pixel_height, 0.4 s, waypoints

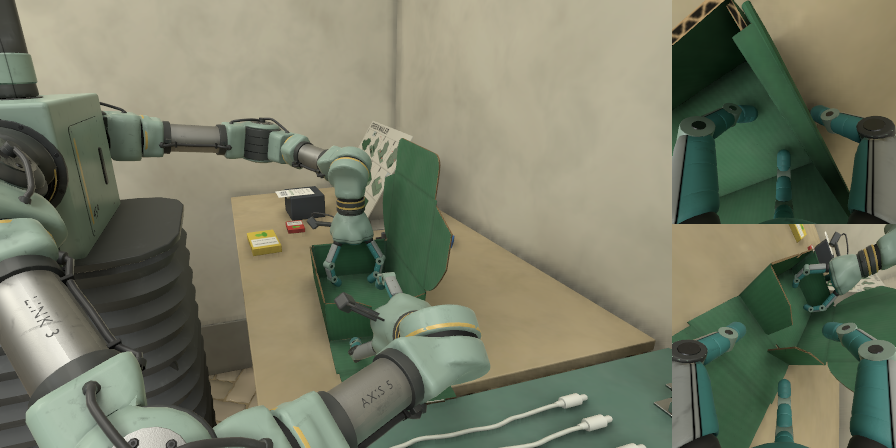R 66 370 570, -14 44 89, 82 -45 35, 96, tips 0 -56 147, 48 28 147, -48 28 147. L 23 426 842, 0 100 2, -17 -2 99, 67, tips 0 42 144, 36 -21 143, -36 -21 144. Base. Camera 441, -1 34 94, 100 3 0

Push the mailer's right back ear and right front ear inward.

R375298070500500500501t500500500i501500500m500499500 L350277005502500501498t500498500i505501502m504504500 B500500500
